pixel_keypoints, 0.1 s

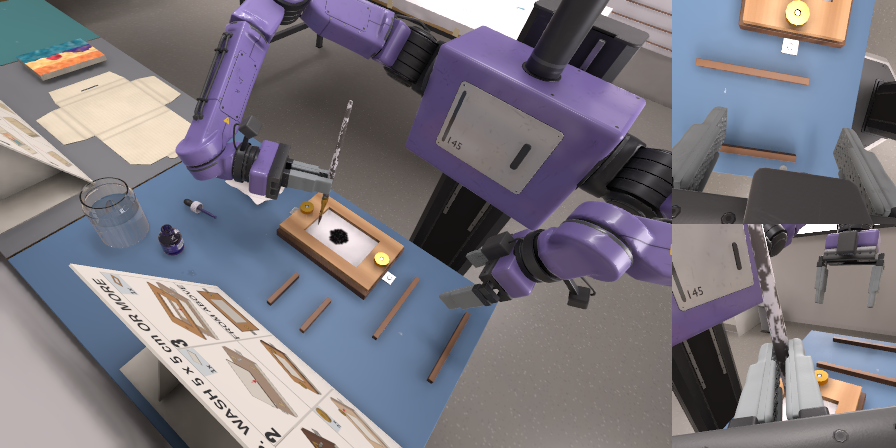R -19 -74 617, 97 22 9, -10 72 -68, 11. L 212 90 582, -43 34 84, 61 -57 55, 94. Base. Camera 1395, 13 -61 -78

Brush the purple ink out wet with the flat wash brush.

R440440564504452542503463557 L691553500 B500500500
